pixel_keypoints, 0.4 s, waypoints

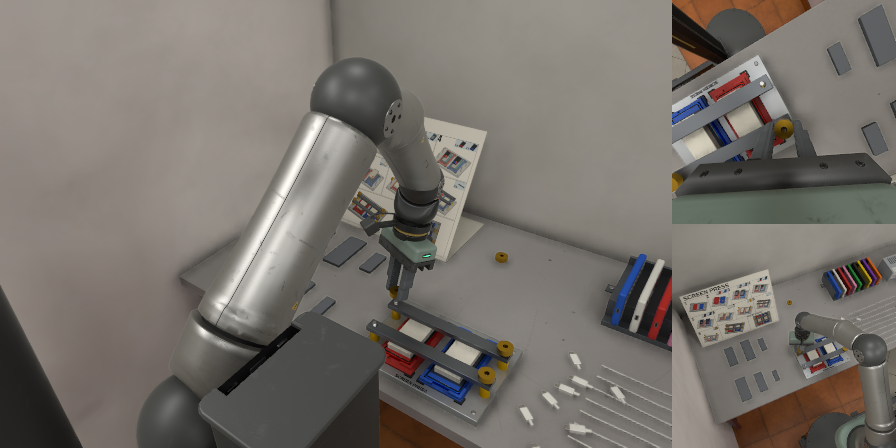R 117 123 1029, -13 88 46, -48 -46 75, 26. Camera 757, -5 -84 -55

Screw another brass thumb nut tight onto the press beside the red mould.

R571515503566606504553589500
